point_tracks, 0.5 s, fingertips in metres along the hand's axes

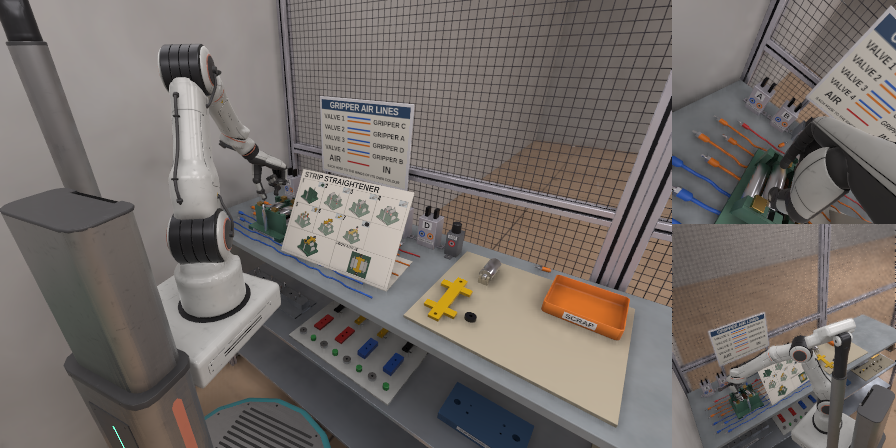R -262 -123 1355, 2 90 44, 67 -34 66, 20, tips 21 37 176, 22 96 178, 9 62 105, -14 57 94, -30 56 85. Base. Camera 640, -2 -89 -45
0: (266.0, 162.8, 1.302)
1: (265.2, 193.6, 1.342)
2: (273.1, 190.8, 1.369)
3 thumb: (0.021, 0.037, 0.176)
4 index: (0.022, 0.096, 0.178)
5 middle: (0.009, 0.062, 0.105)
6 ring: (-0.014, 0.057, 0.094)
7 little: (-0.030, 0.056, 0.085)
base: (0.000, 0.000, 0.000)

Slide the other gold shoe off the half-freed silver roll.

0: (279.5, 160.6, 1.328)
1: (278.4, 190.8, 1.368)
2: (286.0, 188.1, 1.395)
4 index: (0.022, 0.095, 0.178)
7 little: (-0.030, 0.055, 0.084)
